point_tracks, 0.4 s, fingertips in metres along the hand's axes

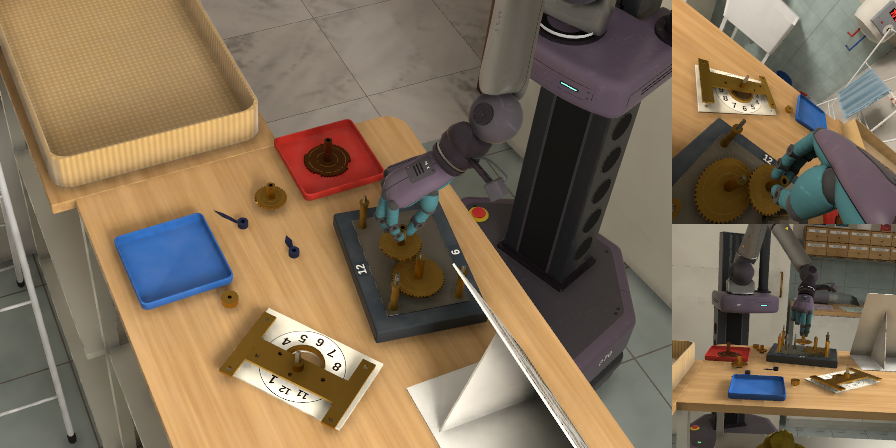R 102 9 1702, -9 64 76, -96 14 -24, 4, tips 15 35 124, 23 53 125, 6 55 125, -10 43 56, -22 42 51. Camera 1363, 4 -67 -74
0: (413.2, 175.6, 1.610)
1: (409.3, 227.7, 1.705)
2: (394.3, 230.0, 1.699)
3 thumb: (0.015, 0.035, 0.124)
4 index: (0.023, 0.053, 0.125)
5 middle: (0.006, 0.055, 0.125)
6 ring: (-0.010, 0.043, 0.056)
7 little: (-0.022, 0.042, 0.051)

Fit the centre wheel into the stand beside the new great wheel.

0: (412.7, 181.8, 1.619)
1: (407.6, 233.5, 1.713)
2: (395.2, 235.4, 1.708)
3 thumb: (0.014, 0.047, 0.120)
4 index: (0.022, 0.049, 0.123)
5 middle: (0.006, 0.046, 0.120)
7 little: (-0.021, 0.042, 0.051)
